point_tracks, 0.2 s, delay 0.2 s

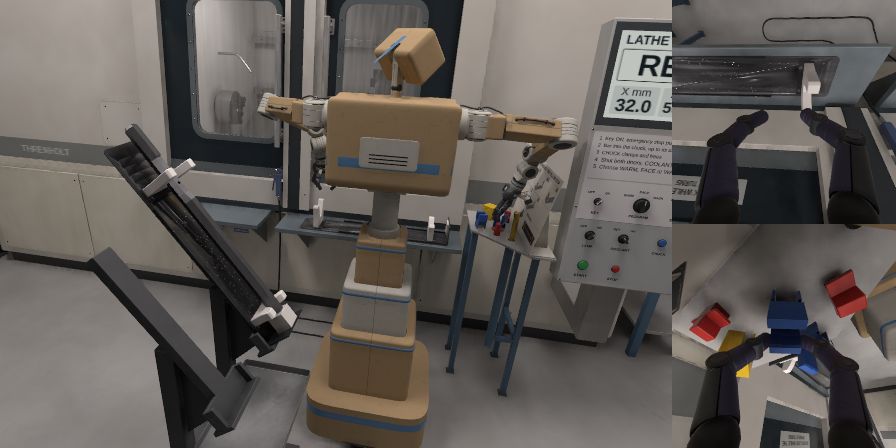R 696 -41 1824, -26 75 60, -75 24 -62, 28, tips 0 -21 146, 0 23 146. L -47 -169 1965, 10 72 69, -98 -4 19, 37, tips 0 28 146, 0 -26 147. Base. Camera 1525, 4 -92 -40
0: (511.5, 191.0, 1.752)
1: (500.0, 212.1, 1.839)
2: (494.3, 214.6, 1.809)
3: (0.000, -0.021, 0.146)
4: (0.000, 0.023, 0.146)
10: (321.7, 165.4, 1.882)
11: (318.9, 186.2, 1.970)
12: (331.0, 186.5, 1.960)
13: (0.000, 0.028, 0.146)
14: (0.000, -0.026, 0.147)
base: (0.000, 0.000, 0.000)

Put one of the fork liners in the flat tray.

0: (511.9, 177.4, 1.739)
1: (499.6, 199.6, 1.822)
2: (495.4, 201.1, 1.802)
3: (0.000, 0.004, 0.135)
4: (0.000, -0.014, 0.127)
10: (321.7, 165.4, 1.882)
11: (318.9, 186.2, 1.970)
12: (330.9, 186.5, 1.960)
13: (0.000, 0.027, 0.147)
